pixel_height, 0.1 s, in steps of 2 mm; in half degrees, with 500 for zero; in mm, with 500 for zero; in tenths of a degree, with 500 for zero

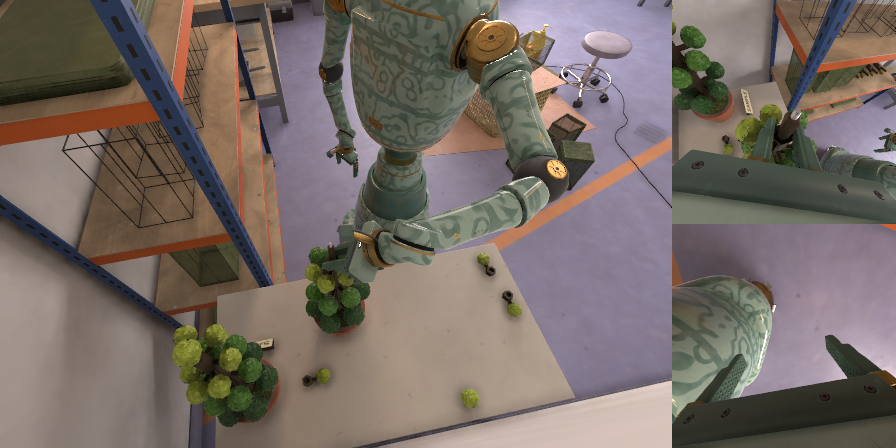R -6 1215 1135, 1 100 -1, -64 1 77, 110. L -40 630 333, -70 68 22, 31 0 95, 24. Base. Camera 1715, -4 83 55, 100 5 0

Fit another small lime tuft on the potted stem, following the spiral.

R346167250 L331258541500500500511 B500500500
